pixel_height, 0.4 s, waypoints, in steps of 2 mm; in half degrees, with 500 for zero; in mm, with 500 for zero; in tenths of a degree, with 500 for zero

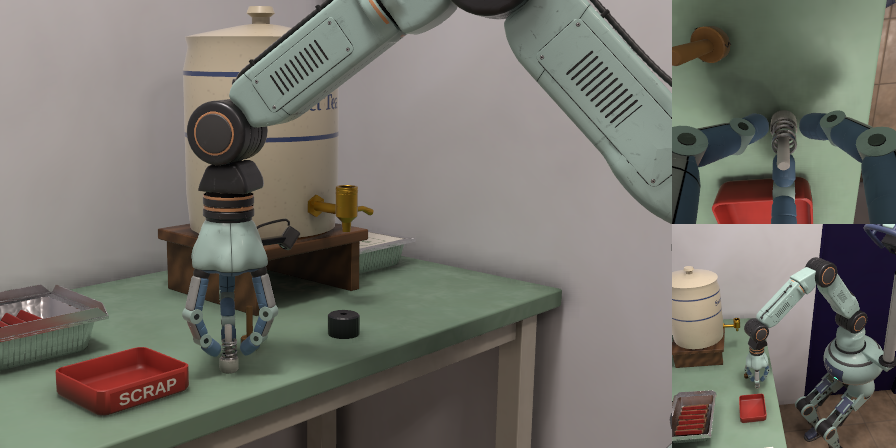R -126 344 1054, -1 100 0, 18 0 -98, 28, tips 0 -22 147, 19 11 147, -19 11 146. Base. Camera 1202, 0 19 98, 100 0 0

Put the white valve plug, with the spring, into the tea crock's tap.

R228326438500500500499t500499500i500500500m500500500 B500500500
